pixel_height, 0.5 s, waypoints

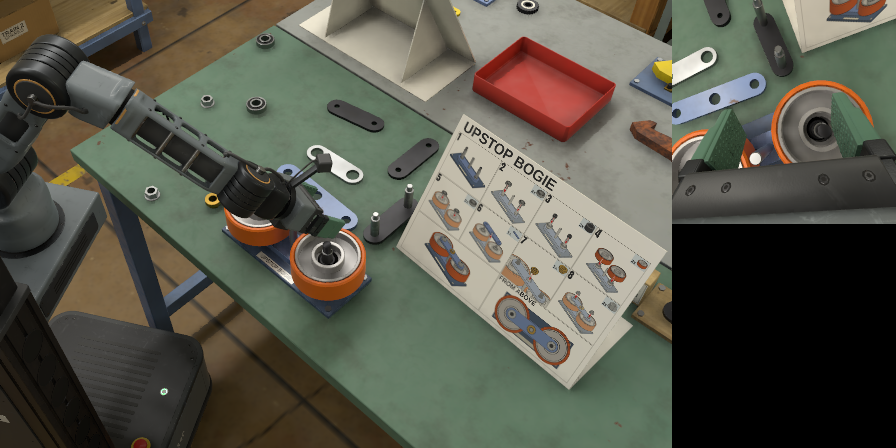R -32 1069 900, 62 70 35, 52 -4 -86, 86. Base. Camera 1229, 0 78 63, 100 0 0

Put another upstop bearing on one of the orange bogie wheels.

R286144138502461503483
